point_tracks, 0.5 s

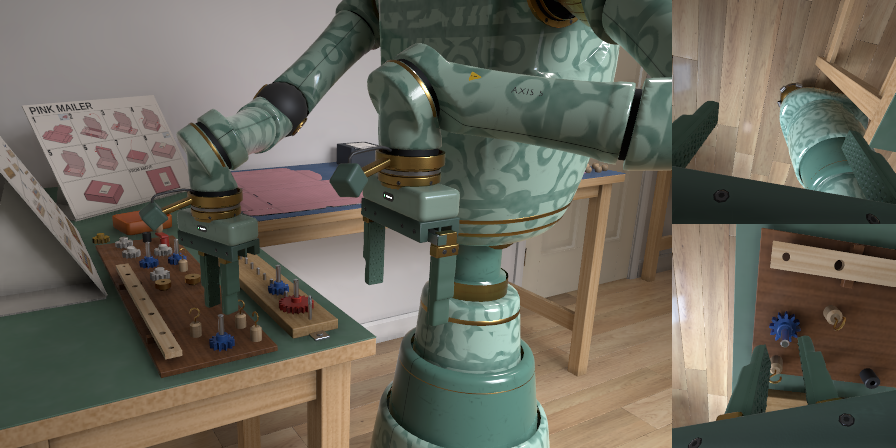R -155 103 823, 0 96 28, -76 -18 62, 26. L 72 72 654, -1 96 28, -47 -25 85, 110. Base. Camera 403, 1 -96 -28
0: (215.4, 213.5, 0.790)
1: (231.4, 303.9, 0.809)
2: (209.3, 295.1, 0.838)
10: (407.9, 180.3, 0.620)
11: (371.2, 270.8, 0.709)
12: (439.8, 313.2, 0.599)
base: (0.000, 0.000, 0.000)

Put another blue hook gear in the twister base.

0: (215.8, 240.0, 0.801)
1: (231.2, 328.9, 0.819)
2: (209.2, 319.4, 0.847)
